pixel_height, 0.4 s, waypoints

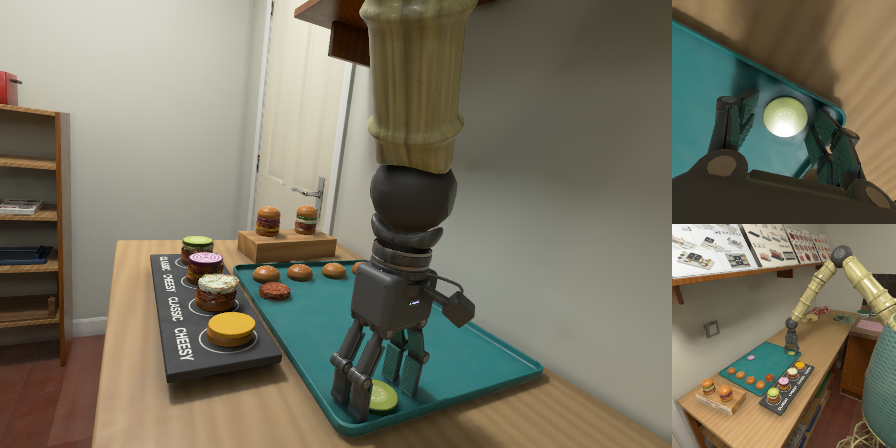R 85 264 375, 0 100 0, -78 0 -63, 71. Base. Camera 285, 3 21 98, 99 -14 0

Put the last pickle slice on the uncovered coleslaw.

R376384020500499500476 B501500500
